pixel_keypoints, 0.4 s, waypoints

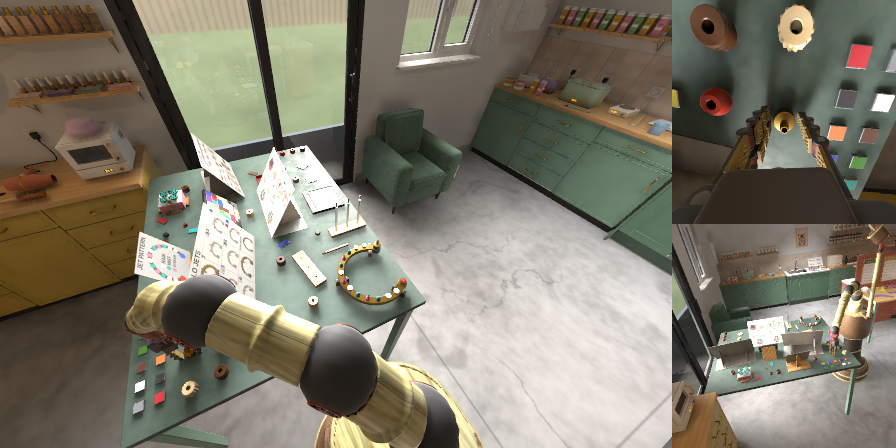R -513 442 853, -1 70 72, -84 38 -38, 44. Base. Camera 949, 1 -70 -72

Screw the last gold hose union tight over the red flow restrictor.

R336669500355685491350690510 B500500500
